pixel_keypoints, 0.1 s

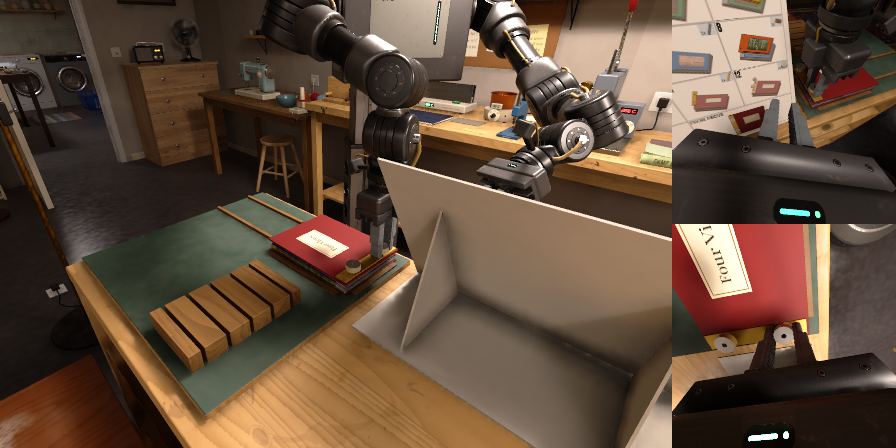R 85 42 666, 0 87 49, 66 -37 66, 24. L 225 -18 609, -80 59 -8, -32 -32 89, 15. Base. Camera 413, 0 -88 -48

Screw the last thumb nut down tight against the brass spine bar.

R549443500538538508551528493 L684422500 B500500500
